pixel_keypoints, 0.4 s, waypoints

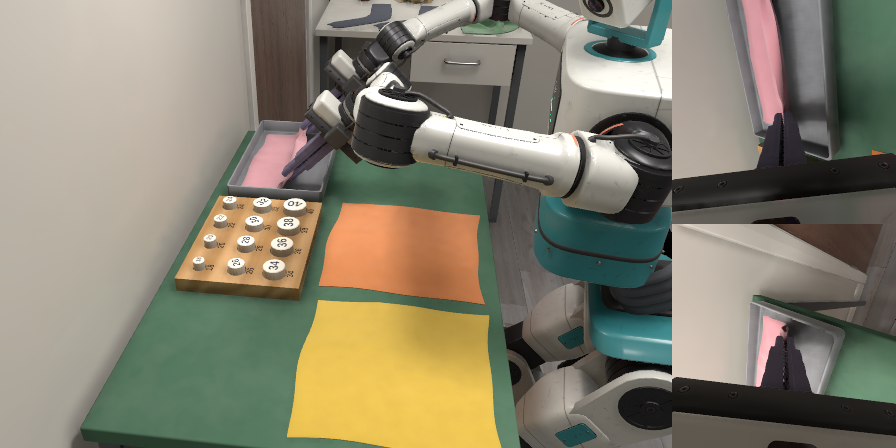R -60 -212 1369, -69 60 40, 72 62 31, 3. L -85 -100 1199, -67 52 53, 72 63 30, 3. Base. Camera 1468, 0 -83 -55

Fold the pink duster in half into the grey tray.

R515306505474358505479365503 L503376506463433504456425505 B500500500
